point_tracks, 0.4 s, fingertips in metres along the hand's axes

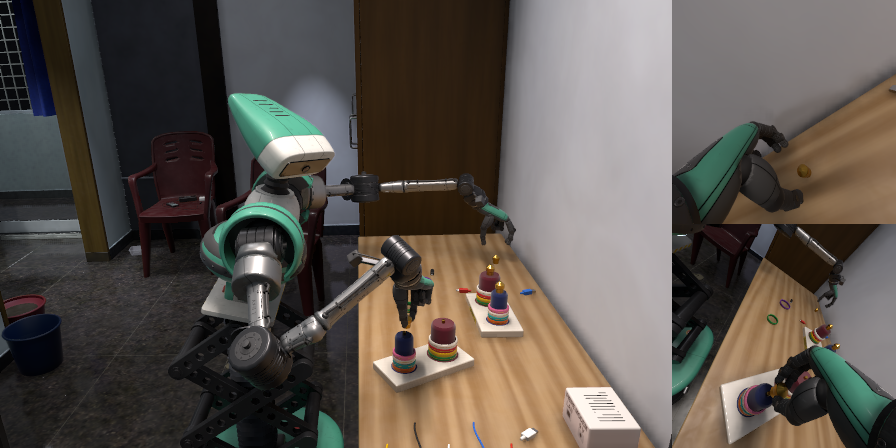R 155 208 1192, 4 94 33, 35 -32 88, 15, tips 15 32 124, 24 61 125, 5 62 125, -10 43 56, -22 42 51. L 531 56 1787, 4 94 33, -100 5 -1, 64, tips 15 -7 125, 24 -86 125, 7 -86 126, -10 -40 66, -22 -39 60. Base. Camera 742, -4 -94 -33
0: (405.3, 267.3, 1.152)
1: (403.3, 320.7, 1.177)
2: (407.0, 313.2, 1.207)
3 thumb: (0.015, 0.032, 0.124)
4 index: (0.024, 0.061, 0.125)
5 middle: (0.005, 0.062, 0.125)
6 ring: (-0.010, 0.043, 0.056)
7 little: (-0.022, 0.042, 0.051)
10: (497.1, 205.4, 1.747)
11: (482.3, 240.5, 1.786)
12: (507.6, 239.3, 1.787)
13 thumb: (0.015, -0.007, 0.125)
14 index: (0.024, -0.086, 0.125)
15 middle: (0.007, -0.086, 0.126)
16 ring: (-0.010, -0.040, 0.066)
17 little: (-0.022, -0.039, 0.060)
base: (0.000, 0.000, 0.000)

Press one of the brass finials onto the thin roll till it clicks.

0: (407.8, 265.2, 1.153)
1: (406.5, 317.1, 1.184)
2: (408.7, 312.7, 1.201)
3 thumb: (0.016, 0.044, 0.120)
4 index: (0.022, 0.053, 0.123)
5 middle: (0.006, 0.055, 0.123)
6 ring: (-0.011, 0.042, 0.056)
7 little: (-0.021, 0.042, 0.051)
10: (497.1, 205.5, 1.747)
11: (482.3, 240.6, 1.787)
12: (507.6, 239.4, 1.788)
14 index: (0.024, -0.086, 0.126)
15 middle: (0.007, -0.086, 0.125)
16 ring: (-0.010, -0.040, 0.065)
